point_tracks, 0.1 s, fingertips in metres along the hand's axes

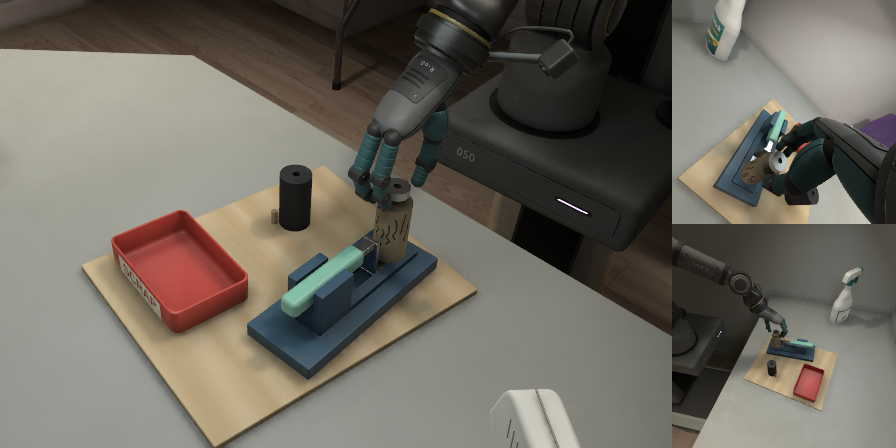R 56 -34 645, -4 75 66, -79 38 -49, 34, tips 13 16 105, 20 62 105, 5 63 106. Camera 1259, 6 -76 -65
0: (414.0, 63.1, 0.566)
1: (420.7, 173.9, 0.658)
2: (375.3, 195.4, 0.632)
3 thumb: (0.013, 0.016, 0.105)
4 index: (0.020, 0.062, 0.105)
5 middle: (0.005, 0.063, 0.106)

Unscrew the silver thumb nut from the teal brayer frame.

0: (413.3, 60.0, 0.566)
1: (425.9, 182.7, 0.646)
2: (365.9, 183.5, 0.640)
5 middle: (0.005, 0.062, 0.105)
